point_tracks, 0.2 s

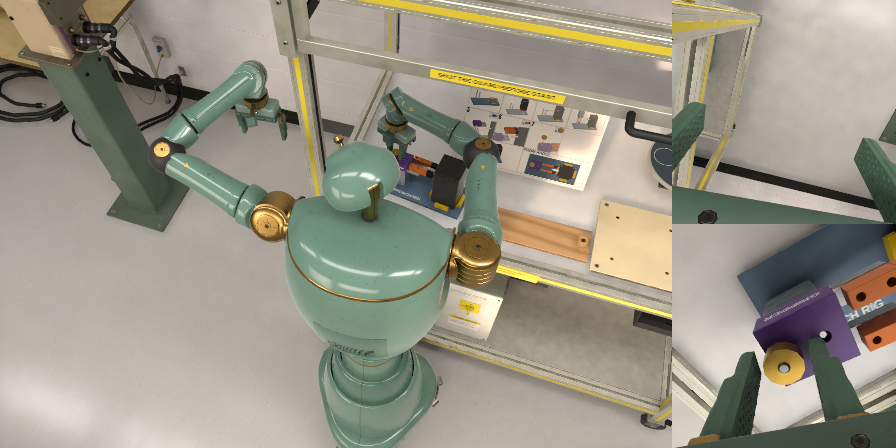R 185 -222 1803, 7 54 84, 73 55 -42, 37. L -205 -264 1670, 7 54 84, -96 -20 21, 110. Base. Camera 1539, -7 -54 -84
0: (395.7, 124.3, 1.702)
1: (387.9, 146.5, 1.814)
2: (402.1, 155.5, 1.791)
10: (255.8, 100.9, 1.569)
11: (242.4, 127.0, 1.683)
12: (284.8, 134.7, 1.656)
base: (0.000, 0.000, 0.000)

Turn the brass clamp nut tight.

0: (395.7, 124.3, 1.702)
1: (385.9, 149.2, 1.808)
2: (404.0, 152.3, 1.797)
10: (255.8, 100.8, 1.568)
11: (242.4, 126.9, 1.683)
12: (284.8, 134.6, 1.656)
